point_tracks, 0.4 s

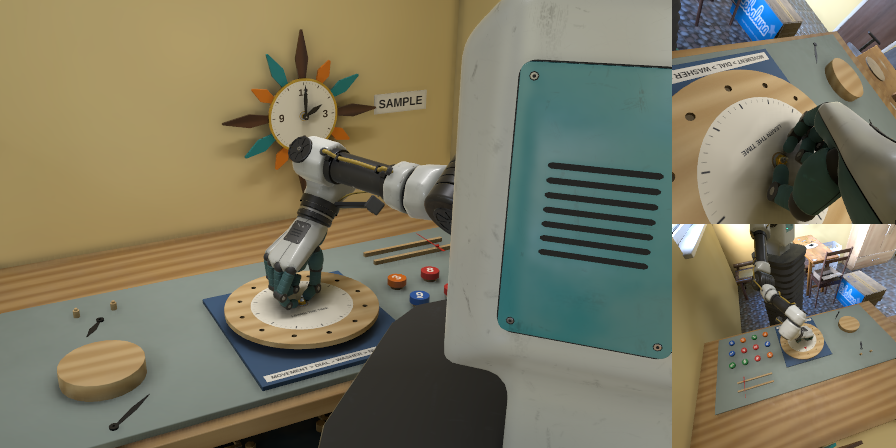R -60 132 1165, 0 93 37, -63 28 -72, 7, tips 18 31 107, 18 62 108, 6 43 74, -10 40 66, -22 39 59. Base. Camera 590, 0 -93 -37
0: (297.0, 235.9, 1.121)
1: (303.8, 301.2, 1.175)
2: (292.8, 307.1, 1.156)
3: (0.018, 0.031, 0.107)
4: (0.018, 0.062, 0.108)
5: (0.006, 0.043, 0.074)
6: (-0.010, 0.040, 0.066)
7: (-0.022, 0.039, 0.059)
base: (0.000, 0.000, 0.000)

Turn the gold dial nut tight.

0: (296.2, 236.3, 1.120)
1: (303.1, 301.2, 1.175)
2: (293.5, 307.9, 1.154)
4: (0.017, 0.062, 0.108)
6: (-0.010, 0.041, 0.066)
